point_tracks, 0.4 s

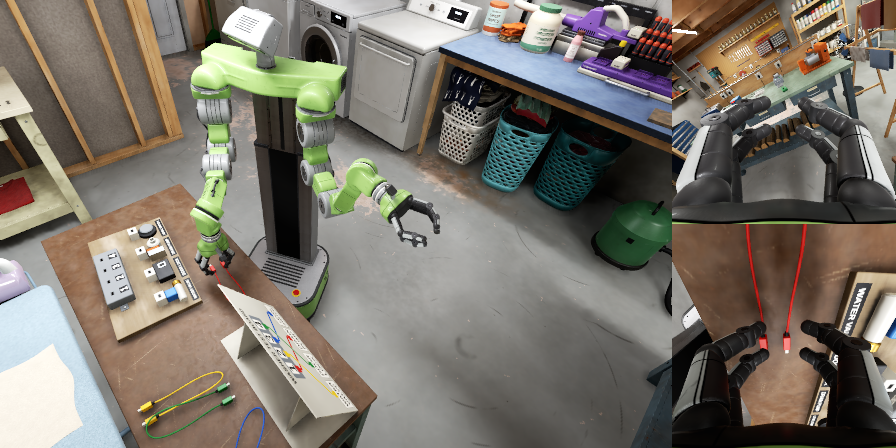R -410 140 1250, -13 68 72, -78 38 -50, 38, tips 18 -27 146, 18 27 147, -18 27 147, -18 -27 147. L 232 24 912, 63 64 -43, -73 68 -6, 29, tips 18 23 147, 18 -23 146, -18 -23 146, -18 23 146. Base. Camera 1078, 6 -70 -71
0: (211.4, 241.3, 1.164)
1: (223.2, 260.3, 1.264)
2: (207.4, 267.7, 1.235)
3: (0.018, -0.027, 0.146)
4: (0.018, 0.027, 0.147)
5: (-0.018, 0.027, 0.147)
6: (-0.018, -0.027, 0.147)
10: (393.9, 203.0, 0.964)
11: (420.6, 239.3, 0.911)
12: (434.7, 225.8, 0.913)
13: (0.018, 0.023, 0.147)
14: (0.018, -0.023, 0.146)
15: (-0.018, -0.023, 0.146)
16: (-0.018, 0.023, 0.146)
base: (0.000, 0.000, 0.000)

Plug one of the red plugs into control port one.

0: (208.8, 239.3, 1.170)
1: (220.8, 258.4, 1.270)
2: (205.0, 265.6, 1.241)
3: (0.018, -0.028, 0.147)
10: (393.8, 202.9, 0.964)
11: (420.5, 239.2, 0.911)
12: (434.6, 225.7, 0.914)
